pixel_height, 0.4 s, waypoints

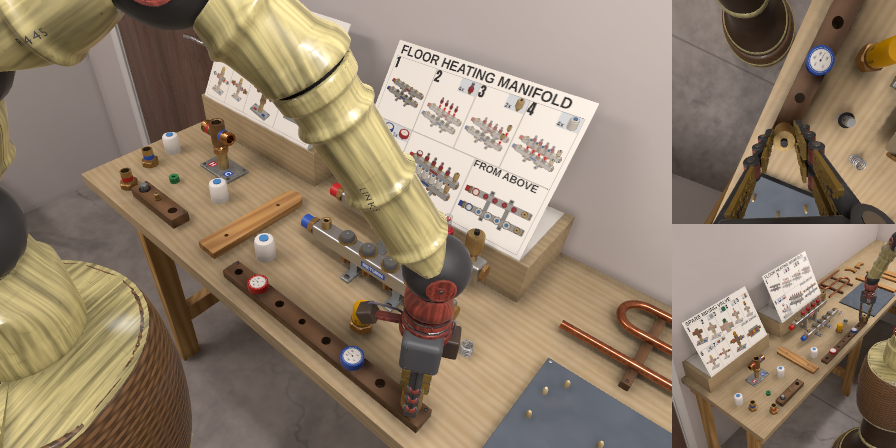R 118 702 420, 0 100 0, 26 0 96, 31. Base. Camera 760, 0 65 76, 100 0 0

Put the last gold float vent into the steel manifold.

R413386078500499499469
